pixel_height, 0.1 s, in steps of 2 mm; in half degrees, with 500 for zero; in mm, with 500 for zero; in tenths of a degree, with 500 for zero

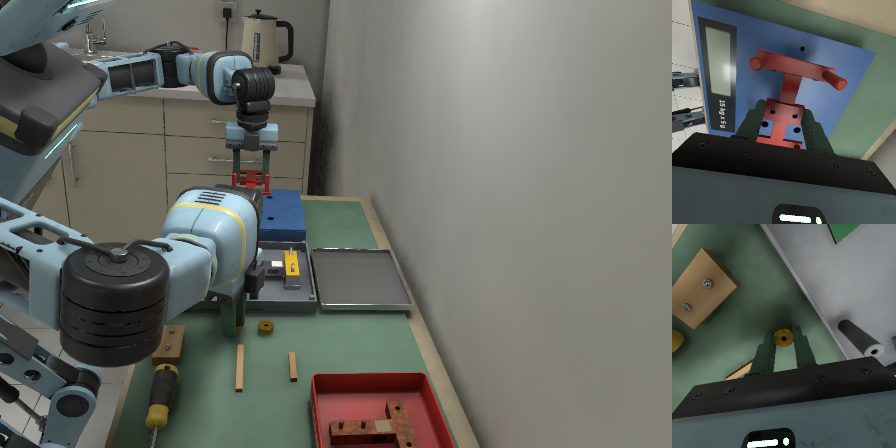R -115 565 761, 0 100 0, 30 0 96, 24. L -148 476 1189, 1 100 0, 99 -1 12, 50. Base. Camera 1393, 4 43 90, 100 -9 0

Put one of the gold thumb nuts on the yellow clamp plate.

R233308429500500500476 L250176458500500500490 B500500500
